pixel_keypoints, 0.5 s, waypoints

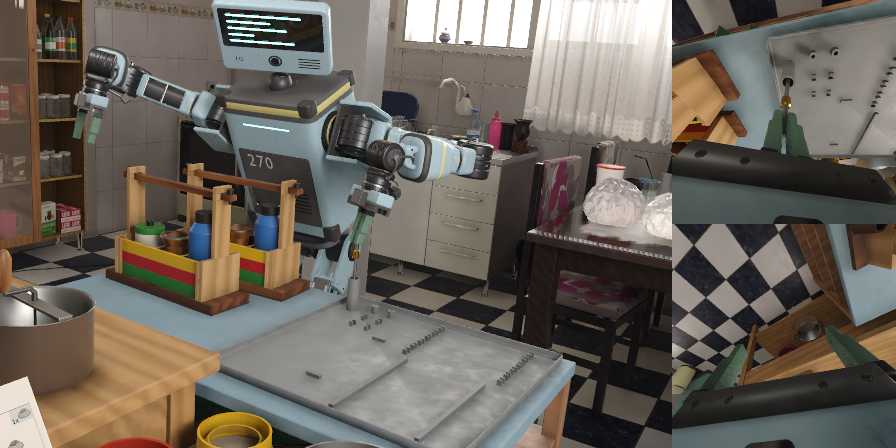R -702 -243 2022, -26 96 8, 59 22 -77, 110. L 50 35 1722, -32 95 5, 56 24 -80, 7. Base. Camera 1397, 7 -97 -23

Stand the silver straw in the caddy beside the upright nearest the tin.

R259306500 L538411491524485493520481489 B500500500
